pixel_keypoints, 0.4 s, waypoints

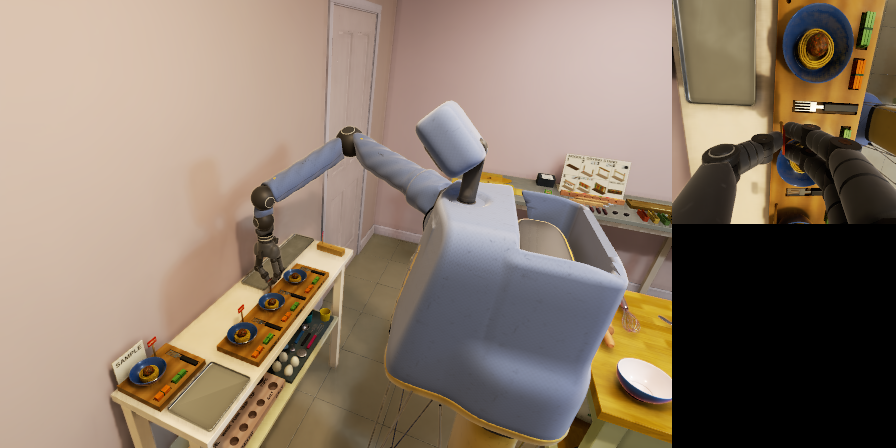R -269 225 1495, 2 91 41, 92 15 -36, 0, tips 0 -11 176, 15 8 177, -15 10 178. Base. Camera 994, 5 -89 -46

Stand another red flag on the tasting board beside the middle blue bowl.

R431542500431580502437581499t500496500i500504501m500504500 B500500500
